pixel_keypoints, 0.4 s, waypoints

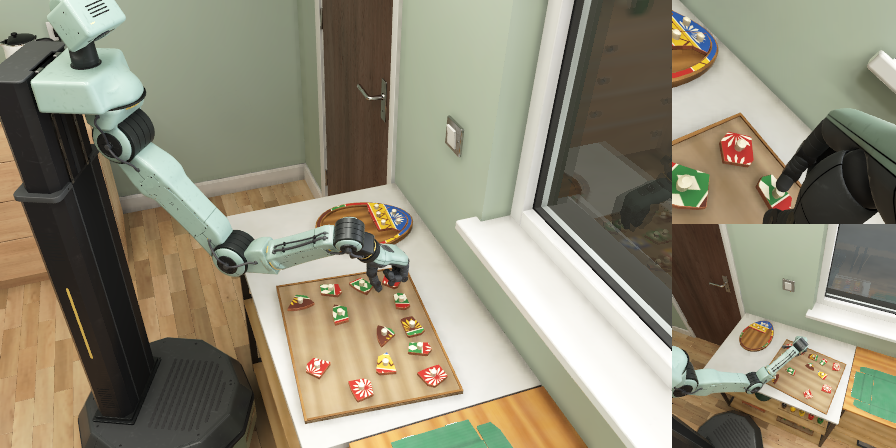R 132 159 1755, 2 80 60, 86 -32 39, 10, tips 19 36 148, 21 77 150, 8 52 90, -13 49 79. Base. Camera 2025, -2 -80 -60

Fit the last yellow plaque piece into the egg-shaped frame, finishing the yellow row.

R550604423541661426555653427t500500500i500500500m500500499r500500500 B500500500
